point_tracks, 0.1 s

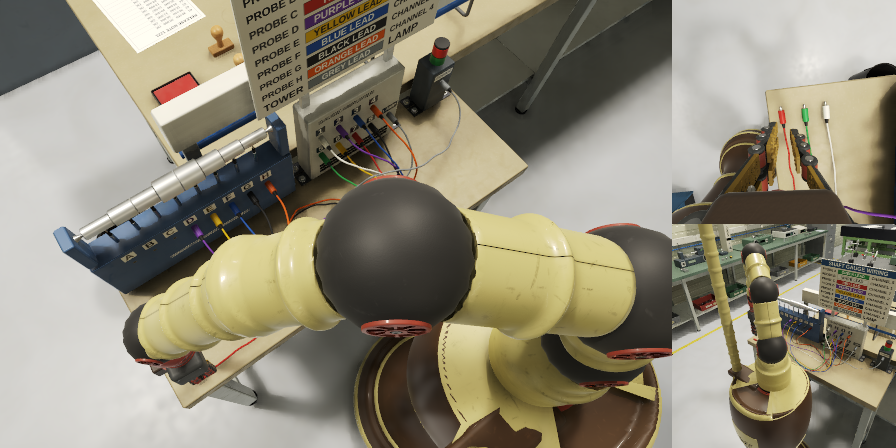R -254 262 862, -6 43 90, -52 -78 34, 19. Camera 986, 2 -40 -92
0: (183.4, 352.6, 0.754)
1: (202.9, 373.7, 0.855)
2: (194.0, 355.0, 0.868)

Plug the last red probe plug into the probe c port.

0: (184.7, 354.9, 0.768)
1: (204.5, 375.4, 0.869)
2: (194.0, 358.2, 0.882)
